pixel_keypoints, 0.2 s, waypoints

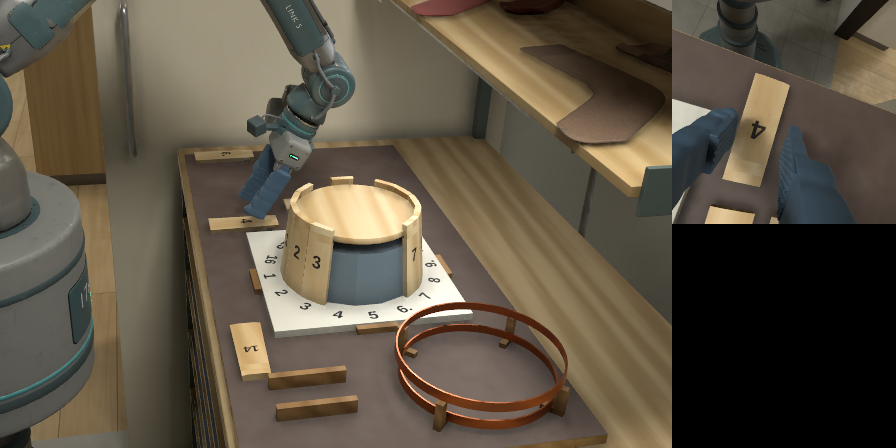R -147 -48 1466, -54 75 39, -22 -57 79, 42. Base. Camera 701, 5 -89 -46

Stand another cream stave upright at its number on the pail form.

R450378501416475501411445501 B500499500
